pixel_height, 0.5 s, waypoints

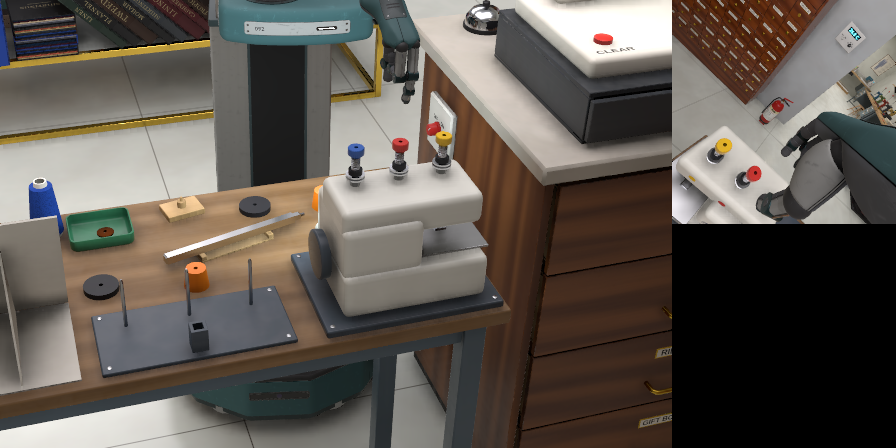R 108 738 1478, 0 100 0, 33 0 -94, 37, tips 15 11 124, 15 82 125, 6 43 74. Camera 1090, 1 56 83, 100 -2 0

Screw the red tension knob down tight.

done
